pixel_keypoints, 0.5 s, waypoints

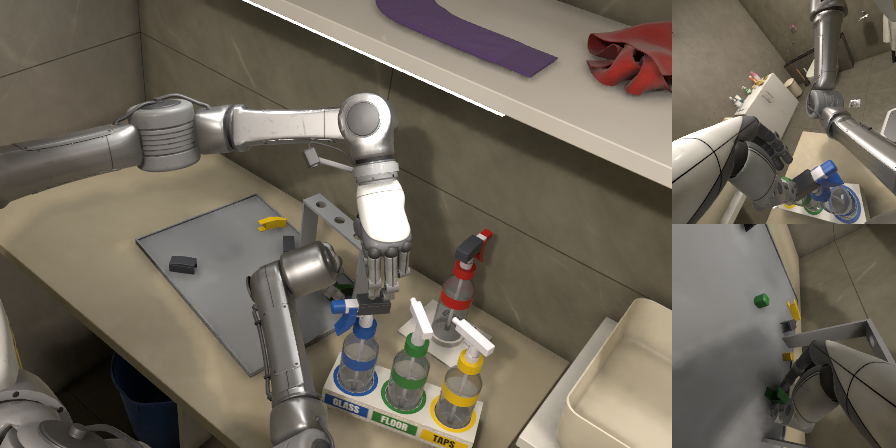R 0 126 1355, 45 56 70, -33 -63 71, 9, tips 16 32 134, 16 69 136, 7 47 81, -11 44 72. L 57 83 1023, 2 78 62, -23 -60 76, 25, tips 15 -30 134, 26 -71 135, 7 -71 135, -11 -43 71. Base. Camera 976, 10 -77 -63

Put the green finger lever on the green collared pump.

R470547500501600502498590497t500506499i501491498m500500499r501500500 L540487500534567502542601498t500500500i501500501m500500500r500500500 B500500500
